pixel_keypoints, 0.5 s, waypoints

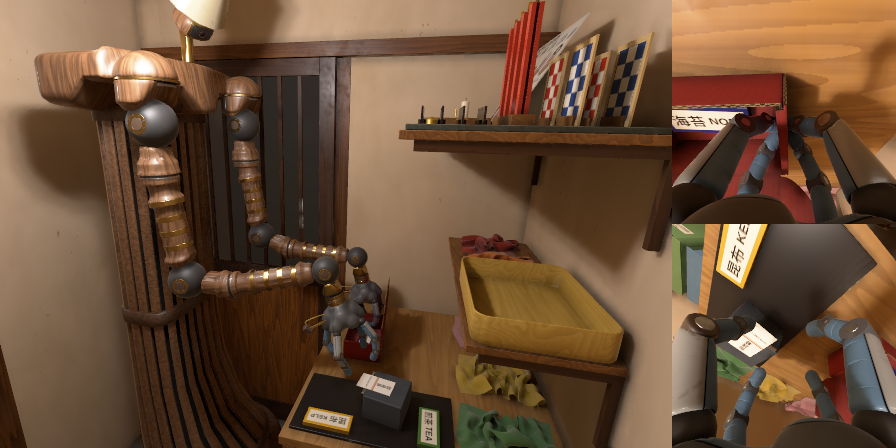R 60 398 1088, 32 93 17, 39 -29 87, 111, tips 0 -67 180, 55 0 180, 0 64 180, -55 0 180. L 146 400 1470, 22 95 20, -49 -7 87, 12, tips 0 17 178, 15 -2 177, 1 -15 178, -16 2 177. Base. Camera 1624, 2 -96 -26

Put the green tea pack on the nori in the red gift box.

R506642500509718489527672510t500484500i488500498m500511500r504500502 L528604500533643496536645504t501493496i492508496m493510494r507492496 B500500500
